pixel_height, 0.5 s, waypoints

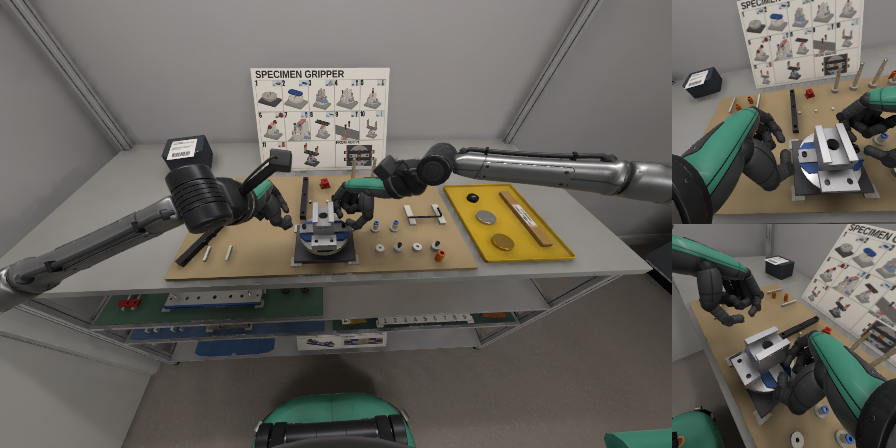R 19 367 333, -36 89 -27, -60 0 80, 4, tips 18 33 106, 18 61 108, 7 44 74, -10 40 66, -22 39 60. L -98 346 328, 42 90 14, 33 0 -95, 4, tips 18 -33 107, 18 -61 108, 6 -43 74, -10 -40 66, -22 -39 60. Base. Head -3 40. Camera 455, 1 75 67, 100 -1 0

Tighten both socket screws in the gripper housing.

R342222089500500500499t500500500i500500499m500500500r500500500l500500500 L303222090501481499501t500500499i500500500m500500501r500500500l501499499 B500500500
